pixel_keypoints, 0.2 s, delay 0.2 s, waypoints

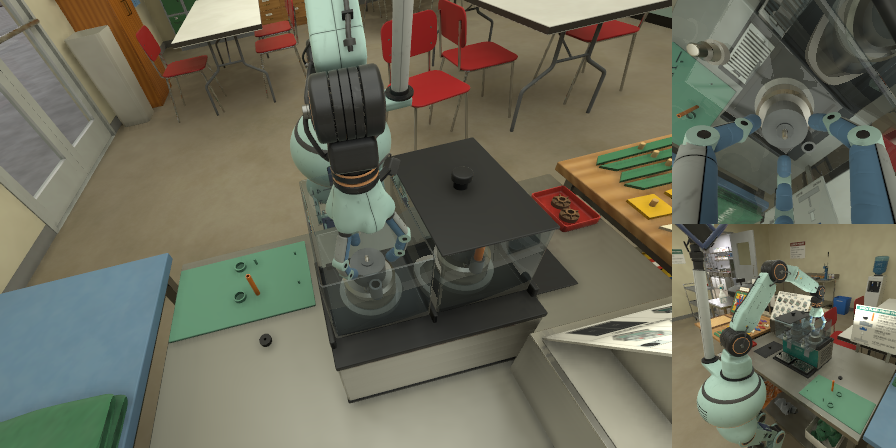R 48 49 526, 14 70 70, 40 60 -69, 61, tips 0 -38 147, 34 20 146, -33 19 147. Base. Camera 1418, -15 -70 -70

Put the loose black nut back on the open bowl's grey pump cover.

R489381360491463395516517375t500496500i501501500m497502500 B500500500
